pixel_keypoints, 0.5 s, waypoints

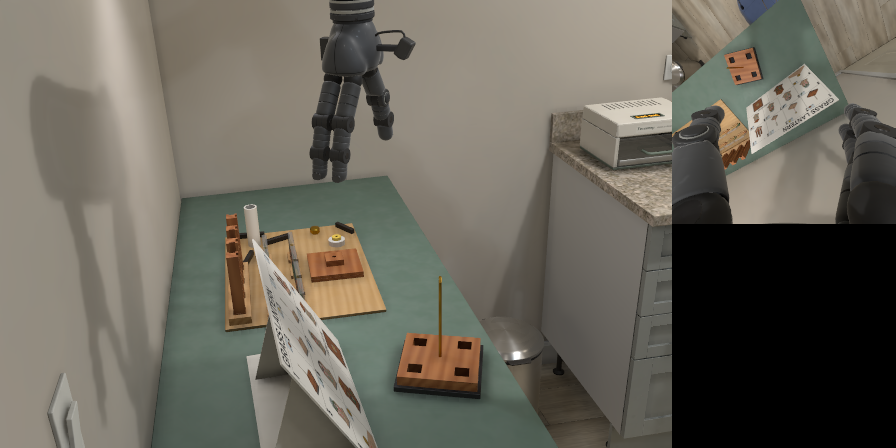R 33 -113 1032, 6 91 41, -47 39 -79, 152, tips 0 -92 177, 15 90 178, -15 90 178. Base. Camera 850, -6 -91 -41

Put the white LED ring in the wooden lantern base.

R518258500547357500494410500 B564371596
